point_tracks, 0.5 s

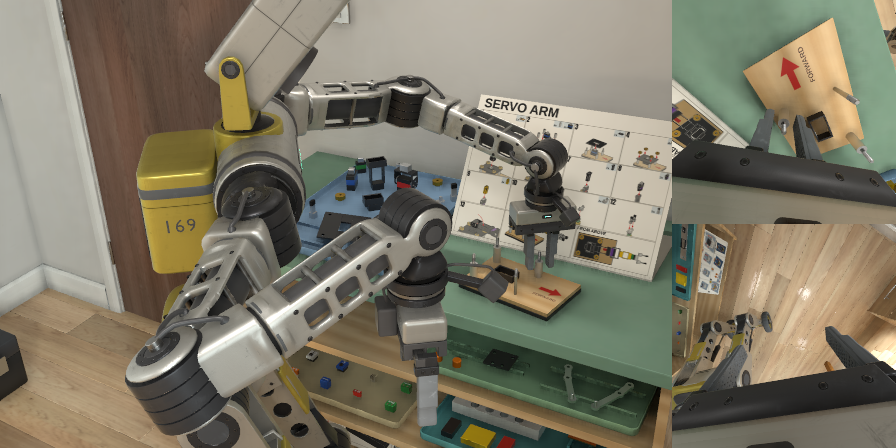R 95 183 991, 6 88 46, 9 46 -88, 110. L 382 70 1597, 6 88 47, -99 11 -8, 28. Base. Camera 876, -6 -88 -46
0: (415.1, 292.7, 0.936)
1: (407.4, 347.1, 1.049)
2: (426.8, 416.7, 0.934)
10: (542.0, 202.9, 1.541)
11: (526.0, 261.5, 1.595)
12: (551.0, 258.7, 1.599)
base: (0.000, 0.000, 0.000)

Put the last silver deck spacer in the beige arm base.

0: (415.1, 292.7, 0.936)
1: (407.3, 347.1, 1.049)
2: (426.7, 416.7, 0.934)
10: (519.0, 171.3, 1.542)
11: (502.9, 229.7, 1.600)
12: (528.0, 227.5, 1.603)
